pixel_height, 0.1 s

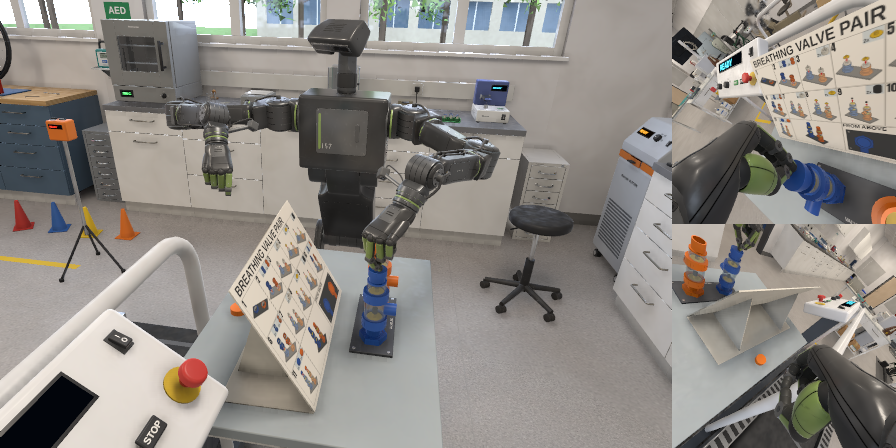R -284 443 1102, -1 100 -1, 26 -1 -97, 0, tips 18 42 103, 20 52 105, 7 45 61, -10 43 55, -22 42 50. L 102 482 822, -1 100 -2, 77 2 63, 0, tips 14 -46 122, 23 -46 124, 6 -47 124, -10 -41 58, -21 -40 53. Base. Camera 692, 1 43 90, 100 -3 0

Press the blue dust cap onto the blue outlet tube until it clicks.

R225195249500500500501t500496501i500504502m500500501r499501499l500500500 L377264208502500498500t507463474i494519489m498518487r500499499l500500500 B500500500
